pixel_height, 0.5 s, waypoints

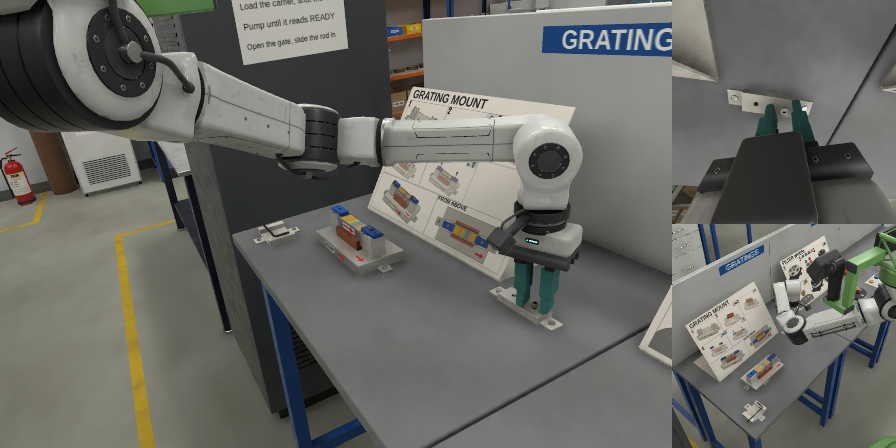R 247 418 576, 0 100 0, 73 0 -68, 24. Base. Camera 447, -5 42 91, 99 11 0

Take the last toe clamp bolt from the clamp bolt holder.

R534298029500500500476 B500500500
